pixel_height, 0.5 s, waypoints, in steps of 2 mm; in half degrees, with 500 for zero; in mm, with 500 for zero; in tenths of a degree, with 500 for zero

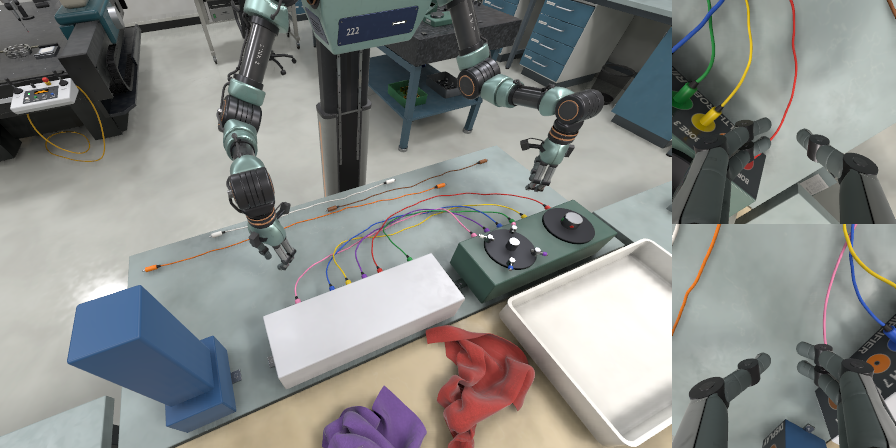R -170 622 421, 0 100 -1, 88 0 -47, 28, tips 0 -23 145, 12 22 147, -12 22 147. L 568 619 676, 1 100 -1, 35 0 94, 27, tips 0 23 145, 12 -22 147, -12 -22 147. Base. Camera 1571, -2 76 65, 100 3 0

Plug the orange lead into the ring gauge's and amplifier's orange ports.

R221266472501572500499t500500500i500500500m500500500 L517178473500432501501t500500500i500499500m500500500 B500500500
